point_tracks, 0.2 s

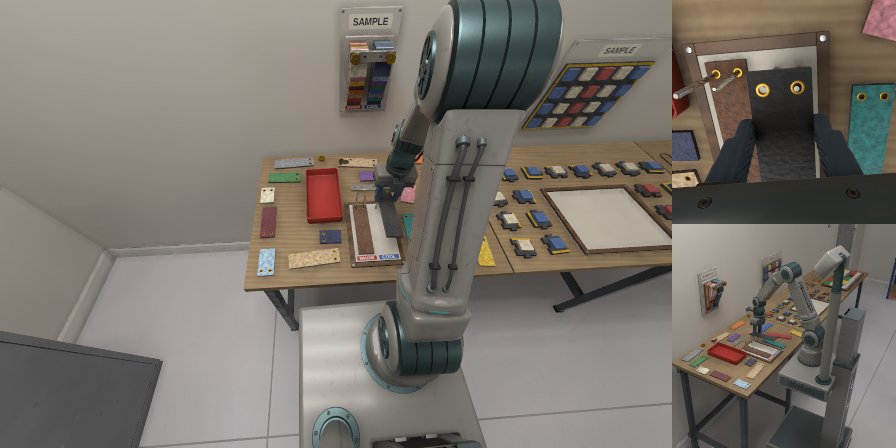R 155 -82 766, -8 54 84, 99 -1 10, 47. Base. Head -5 56. Camera 695, 0 -56 -83
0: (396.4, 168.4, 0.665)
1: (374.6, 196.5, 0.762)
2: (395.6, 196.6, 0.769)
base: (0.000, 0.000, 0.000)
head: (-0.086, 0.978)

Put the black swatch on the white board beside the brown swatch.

0: (395.7, 171.1, 0.676)
1: (375.9, 198.4, 0.774)
2: (393.6, 198.5, 0.779)
